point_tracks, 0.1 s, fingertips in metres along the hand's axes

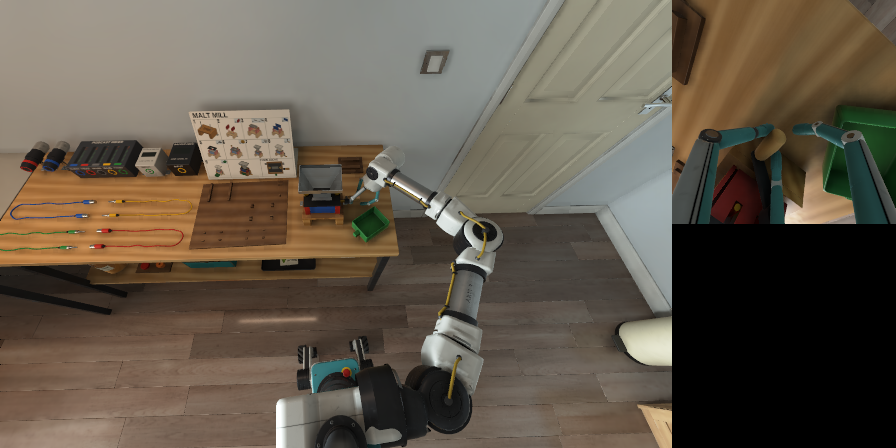R 94 -100 1109, -31 40 87, 16 92 -36, 35, tips 0 -22 200, 18 10 200, -29 4 199. Base. Camera 978, 0 -47 -88
0: (368.1, 185.7, 1.005)
1: (355.4, 194.5, 1.119)
2: (357.8, 205.6, 1.099)
3 thumb: (0.000, -0.022, 0.200)
4 index: (0.018, 0.010, 0.200)
5 middle: (-0.029, 0.004, 0.199)
base: (0.000, 0.000, 0.000)

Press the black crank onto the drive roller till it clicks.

0: (367.8, 184.5, 1.004)
1: (354.0, 195.0, 1.114)
2: (357.0, 206.1, 1.091)
3 thumb: (0.000, -0.021, 0.200)
4 index: (0.019, 0.011, 0.200)
5 middle: (-0.028, 0.008, 0.199)
